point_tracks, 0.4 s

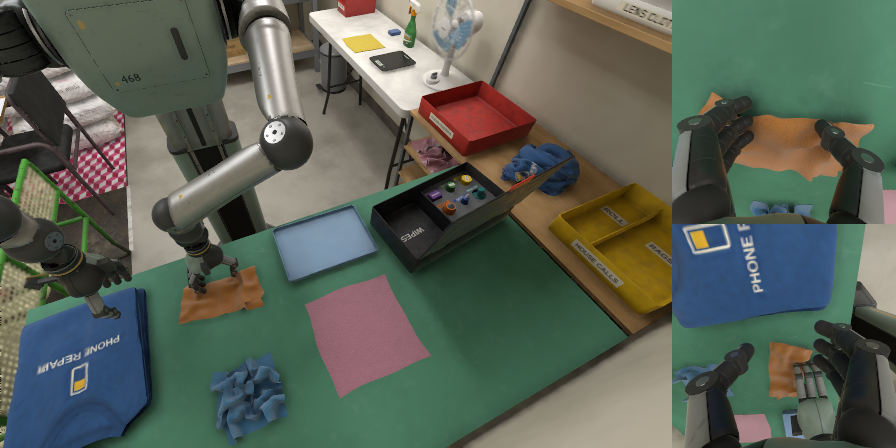R -510 166 699, 0 59 81, -36 -75 55, 69, tips 0 -45 145, 23 42 147, 0 42 147, -23 42 147. L -342 156 876, 1 64 76, 93 -29 23, 72, tips 0 46 144, 23 -44 147, 0 -44 147, -23 -44 147. Base. Camera 820, 0 -59 -81
0: (78.6, 270.5, 0.602)
1: (113.0, 312.6, 0.674)
2: (114.8, 278.3, 0.723)
3: (0.000, -0.045, 0.145)
4: (0.023, 0.042, 0.147)
5: (0.000, 0.042, 0.147)
6: (-0.023, 0.042, 0.147)
10: (202.2, 253.5, 0.784)
11: (232.6, 271.9, 0.886)
12: (200.2, 282.4, 0.865)
13: (0.000, 0.046, 0.144)
14: (0.023, -0.044, 0.147)
15: (0.000, -0.044, 0.147)
16: (-0.023, -0.044, 0.147)
base: (0.000, 0.000, 0.000)

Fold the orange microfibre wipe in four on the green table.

0: (78.6, 270.5, 0.602)
1: (112.9, 312.7, 0.674)
2: (114.8, 278.2, 0.723)
4: (0.023, 0.043, 0.147)
5: (0.000, 0.043, 0.147)
6: (-0.023, 0.043, 0.147)
10: (202.7, 254.2, 0.786)
11: (233.0, 272.4, 0.889)
12: (200.7, 282.9, 0.868)
13: (0.000, 0.046, 0.145)
14: (0.023, -0.044, 0.146)
15: (0.000, -0.043, 0.147)
